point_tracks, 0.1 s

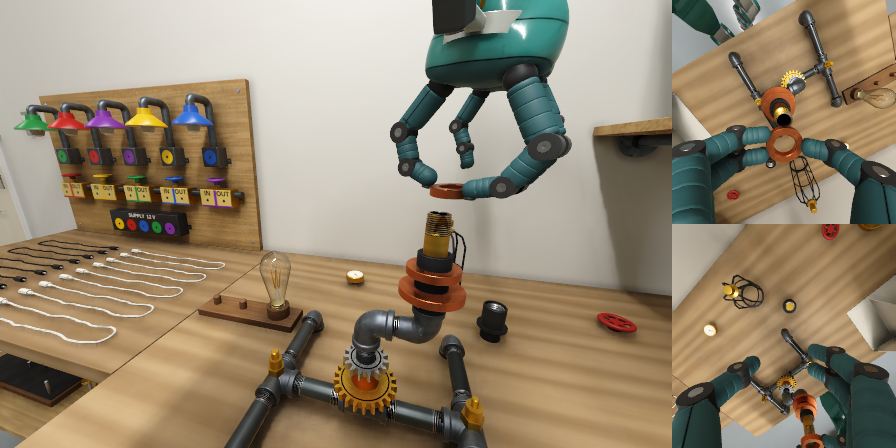R 215 -90 346, -1 96 27, 59 22 -78, 51, tips 0 -35 146, 12 34 147, -12 34 147. L 104 -28 228, -8 93 36, -68 -31 66, 29, tips 0 25 130, 12 -21 131, -12 -22 130. Base. Head -4 16. Camera 311, 0 -96 -28
0: (509.5, 57.2, 0.313)
1: (466.5, 156.9, 0.373)
2: (522.9, 158.1, 0.318)
3: (0.000, -0.035, 0.146)
4: (0.012, 0.034, 0.147)
5: (-0.012, 0.034, 0.147)
10: (489.8, 31.8, 0.185)
11: (425.2, 185.6, 0.245)
12: (479.4, 198.2, 0.212)
13: (0.000, 0.025, 0.130)
14: (0.012, -0.021, 0.131)
15: (-0.012, -0.022, 0.130)
base: (0.000, 0.000, 0.000)
head: (-0.070, 0.279)

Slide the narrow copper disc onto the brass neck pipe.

0: (509.3, 57.2, 0.313)
1: (466.3, 156.9, 0.373)
2: (522.8, 158.1, 0.318)
10: (483.9, 38.9, 0.181)
11: (424.0, 196.1, 0.233)
12: (462.4, 206.5, 0.210)
13: (0.000, 0.019, 0.128)
14: (0.012, -0.018, 0.129)
15: (-0.012, -0.015, 0.127)
